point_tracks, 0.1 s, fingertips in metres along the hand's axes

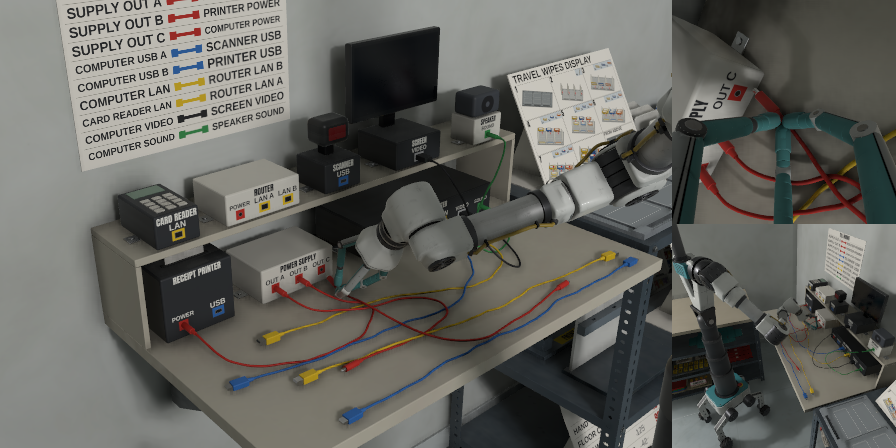R 11 120 1536, -40 49 77, 50 83 -26, 2, tips 0 -11 200, 6 2 199, -5 2 199. Base. Camera 1621, -1 -91 -42
0: (368.7, 257.3, 1.443)
1: (338.1, 281.3, 1.539)
2: (344.0, 291.3, 1.533)
3 thumb: (0.000, -0.011, 0.200)
4 index: (0.006, 0.002, 0.199)
5 middle: (-0.005, 0.002, 0.199)
base: (0.000, 0.000, 0.000)

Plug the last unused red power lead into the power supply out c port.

0: (381.1, 260.8, 1.432)
1: (349.4, 284.5, 1.528)
2: (355.8, 295.2, 1.521)
3 thumb: (0.000, -0.010, 0.200)
4 index: (0.005, 0.003, 0.200)
5 middle: (-0.005, 0.005, 0.199)
